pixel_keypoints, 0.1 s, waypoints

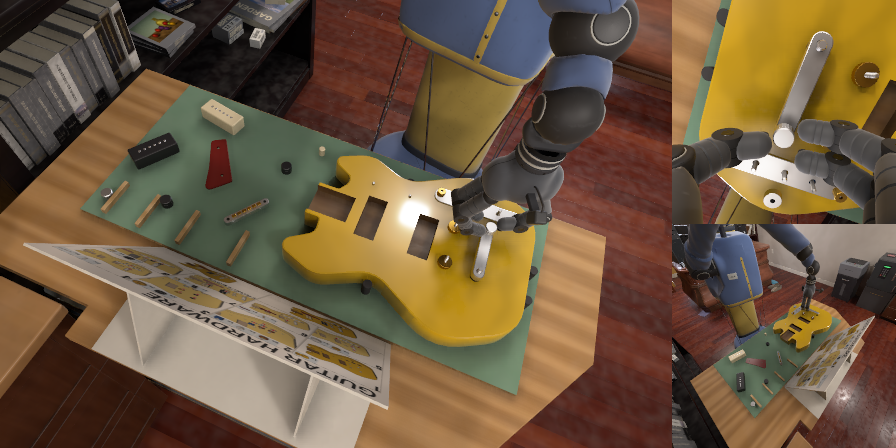R 261 4 769, -7 53 85, -100 -8 -3, 21, tips 0 -22 159, 15 21 160, -15 21 160. Base. Camera 716, 8 -52 -85

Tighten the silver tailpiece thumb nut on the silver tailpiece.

R678440498658493508639512489t500499500i500501500m500499500 B500500500
